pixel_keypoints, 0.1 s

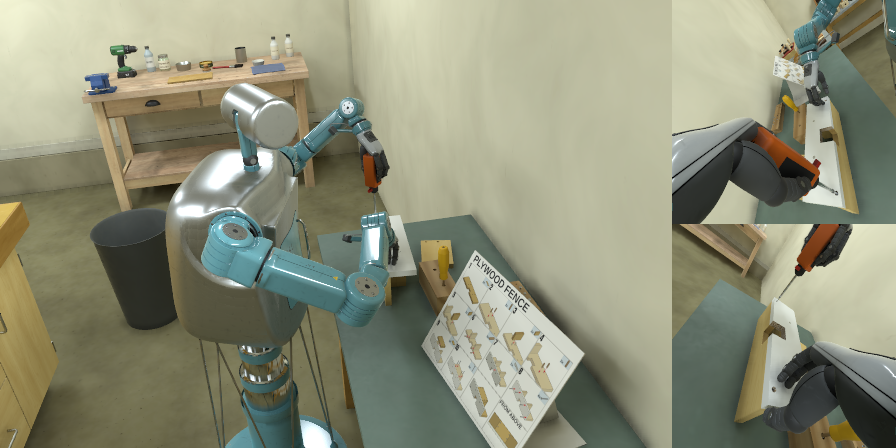R 147 120 1702, 9 86 50, 39 -49 78, 41, tips 15 19 124, 21 74 125, 4 75 125. L 123 -160 1901, 10 89 45, -61 -30 73, 34, tips 26 -21 124, 20 -72 125, 4 -68 124. Base. Camera 1055, -8 -88 -47

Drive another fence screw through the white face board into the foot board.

R549511503546574499554555503t500500500i500500501m499500500 L534375503534426500542430506t494462486i500527491m500512496 B500500500
